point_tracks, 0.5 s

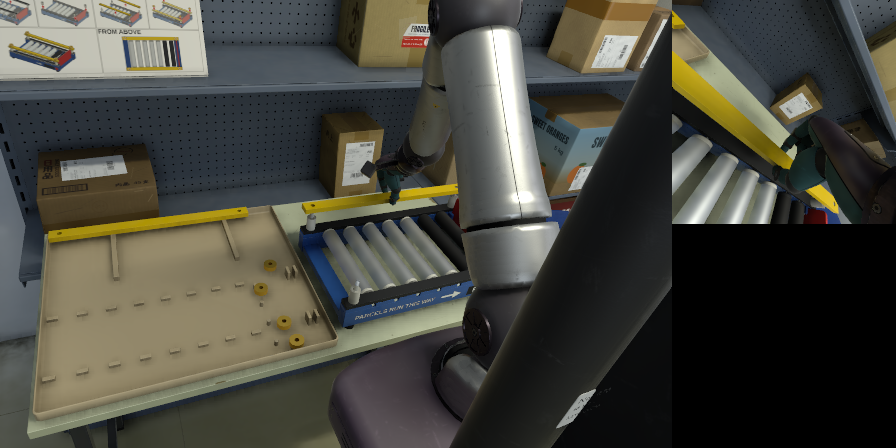R 122 -66 1097, 8 70 71, -37 -63 68, 10, tips 14 29 124, 15 64 125, 7 45 62, -10 43 56, -22 42 51. Base. Camera 710, 13 -80 -59
0: (387.9, 152.1, 1.012)
1: (391.0, 198.3, 1.087)
2: (385.1, 190.5, 1.107)
3: (0.014, 0.029, 0.124)
4: (0.015, 0.064, 0.125)
5: (0.007, 0.045, 0.062)
6: (-0.010, 0.043, 0.056)
7: (-0.022, 0.042, 0.051)
base: (0.000, 0.000, 0.000)

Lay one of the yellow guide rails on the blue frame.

0: (387.2, 156.6, 1.018)
1: (389.3, 200.9, 1.096)
2: (385.4, 195.7, 1.109)
3: (0.017, 0.048, 0.118)
4: (0.018, 0.046, 0.119)
5: (0.006, 0.044, 0.063)
7: (-0.021, 0.042, 0.051)
